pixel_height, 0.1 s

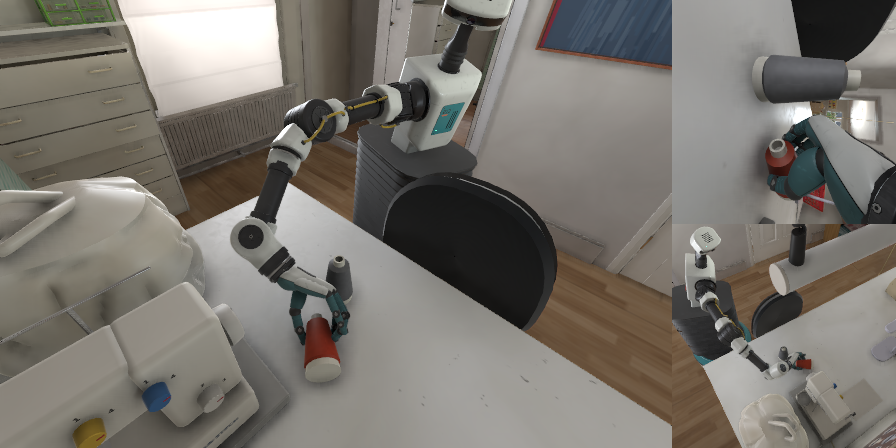R -25 535 308, 14 69 -71, 98 0 19, 40, tips 16 16 124, 21 69 126, 3 73 125, -13 70 121, -28 88 110. Camera 564, 0 65 76, 100 -1 0

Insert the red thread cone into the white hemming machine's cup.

R318326060500500502485t502531492i499480494m500492498r500496499l500502500
